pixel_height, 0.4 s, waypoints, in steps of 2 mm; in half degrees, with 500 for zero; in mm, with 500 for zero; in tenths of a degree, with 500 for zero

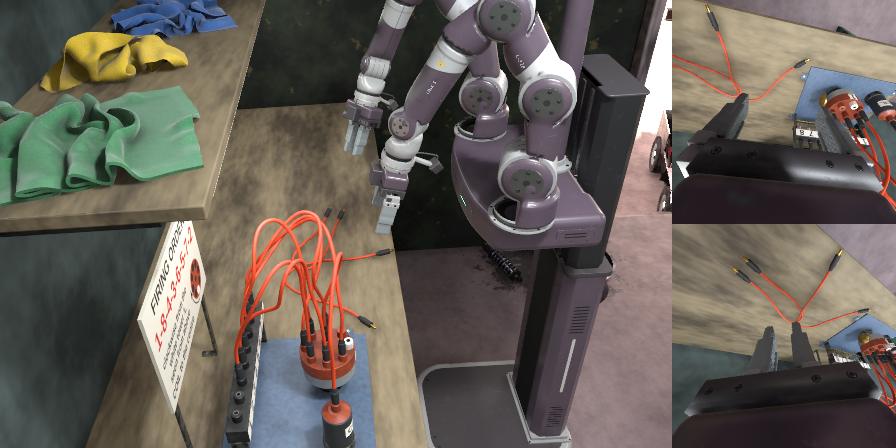R 2 756 1388, -30 92 -25, 65 0 -76, 24. L 54 730 1040, -26 97 0, 2 0 -100, 94. Base. Camera 1831, -3 58 81, 100 6 0

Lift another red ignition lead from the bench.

R353148538500500500500 L380214550500500500500 B505437499
